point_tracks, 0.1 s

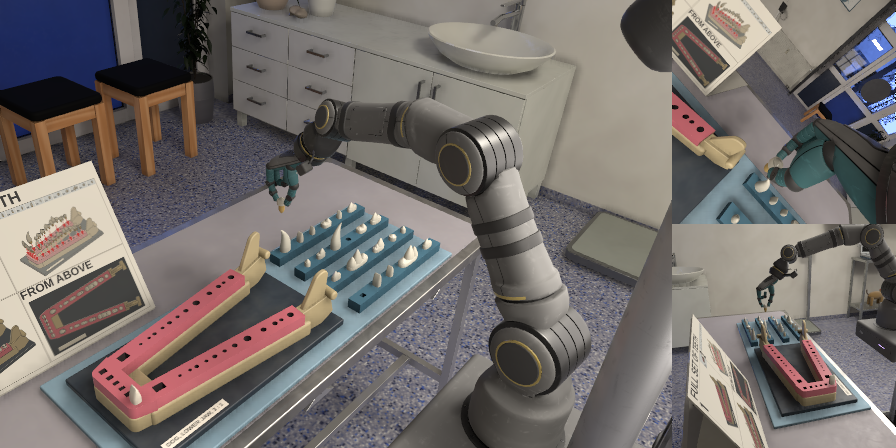R -103 -49 1160, -7 84 54, -81 -36 46, 5, tips 13 27 104, 13 53 105, 6 37 55. Base. Camera 1608, 7 -84 -54
0: (282.3, 140.0, 1.096)
1: (286.3, 199.8, 1.155)
2: (275.9, 195.2, 1.166)
3: (0.013, 0.027, 0.104)
4: (0.013, 0.053, 0.105)
5: (0.006, 0.037, 0.055)
base: (0.000, 0.000, 0.000)

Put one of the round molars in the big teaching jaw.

0: (246.7, 161.1, 1.057)
1: (251.7, 221.1, 1.118)
2: (243.3, 217.4, 1.127)
3: (0.013, 0.034, 0.103)
4: (0.014, 0.046, 0.103)
5: (0.005, 0.037, 0.055)
